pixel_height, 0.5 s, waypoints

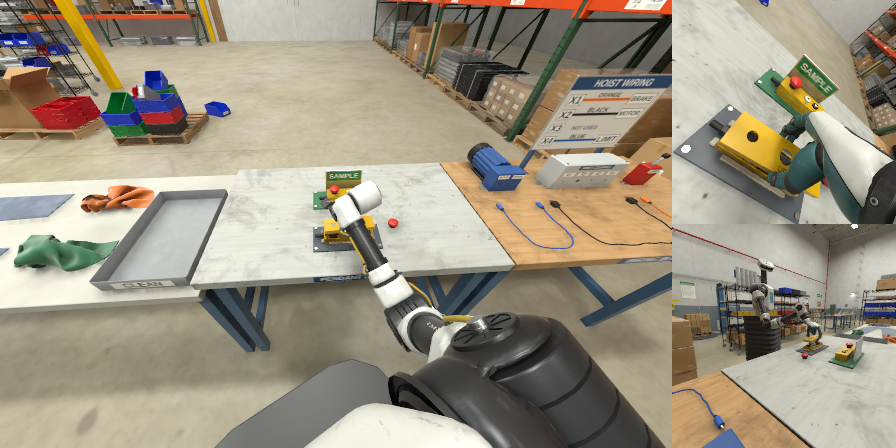R 47 564 562, -1 100 0, -13 0 99, 51, tips 15 13 125, 24 79 125, 6 79 125, -10 42 56, -22 41 51. Base. Head -30 45. Camera 648, 0 71 70, 100 0 0

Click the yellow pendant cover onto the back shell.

R347224071501507499486t504544486i498476495m499477493r500500501l501500501 B500500500 E501500
